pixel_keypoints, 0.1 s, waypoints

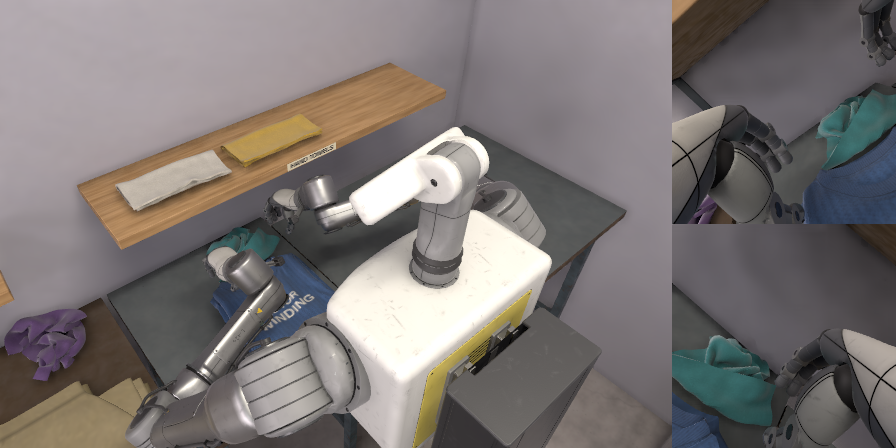R -158 1 1474, -13 65 74, -75 -56 36, 43, tips 14 21 134, 25 81 135, 6 81 135, -11 82 131. L -272 135 1309, -16 58 80, 61 69 -38, 43, tips 14 -21 134, 25 -81 135, 6 -80 135, -11 -81 132. Base. Camera 1139, 0 -74 -67

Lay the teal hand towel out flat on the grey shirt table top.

R445455506452510505434489507t500500500i500500500m500499500r500499500 L392541500400594499384563501t500500500i500501500m500500500r500500500 B501500500
